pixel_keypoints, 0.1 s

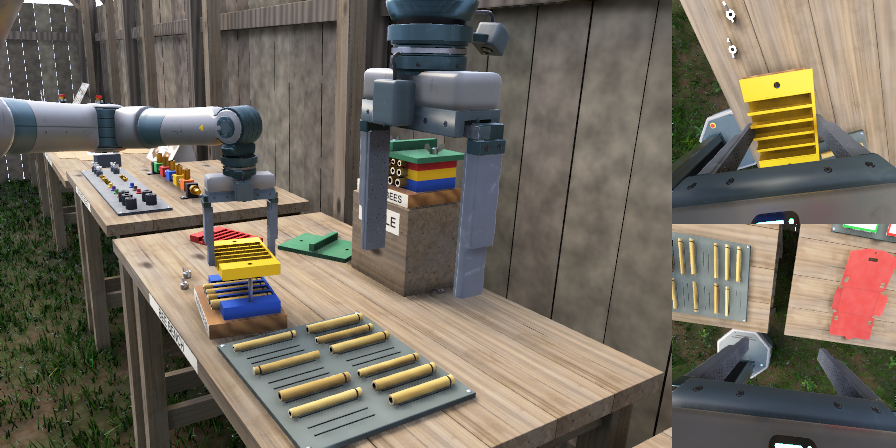R 74 30 531, -2 96 28, 51 25 -82, 128. L -188 63 1153, -2 96 27, 93 -8 35, 110. Base. Camera 495, 2 -96 -28

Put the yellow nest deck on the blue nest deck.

R587352500534516500634587500 L404469504434550502376560506 B500500500
